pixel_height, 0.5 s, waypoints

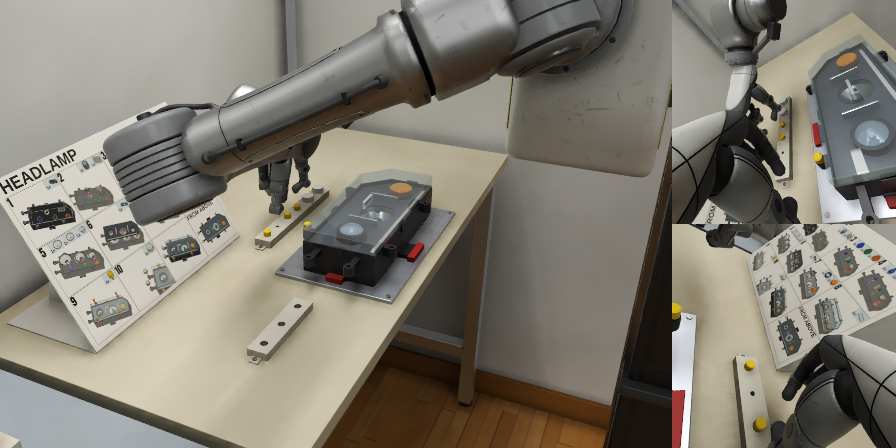R -106 622 1317, 0 100 0, -90 0 -44, 13, tips 16 30 122, 18 71 124, 7 47 80, -11 43 71. L -100 550 1114, 0 100 0, -7 0 -100, 14, tips 16 -30 122, 18 -72 123, 7 -47 80, -11 -43 71. Base. Camera 694, 0 47 88, 100 1 0

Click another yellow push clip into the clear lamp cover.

R286204045500500500501t500500500i500500500m500500500r500500500 L280205144500500500500t500500500i500500500m500500500r500500500 B500500500
